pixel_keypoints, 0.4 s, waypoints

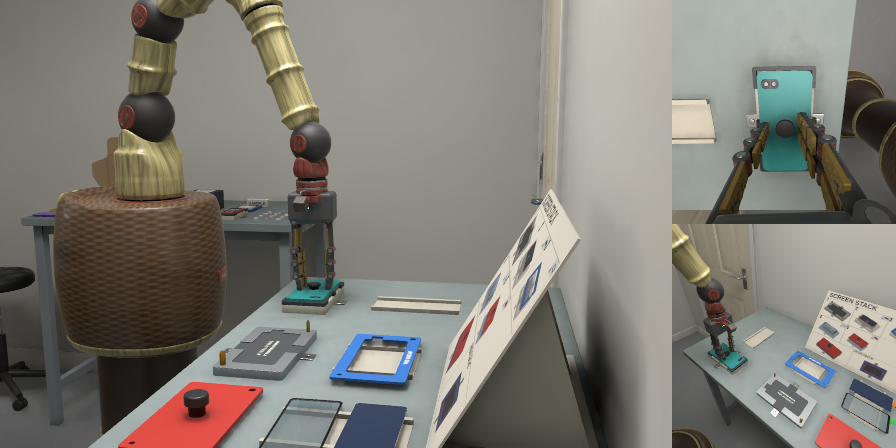R -44 112 1430, 2 99 16, -98 -1 21, 44. Camera 389, -2 -99 -16

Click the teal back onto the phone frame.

R475493500494580499461578500
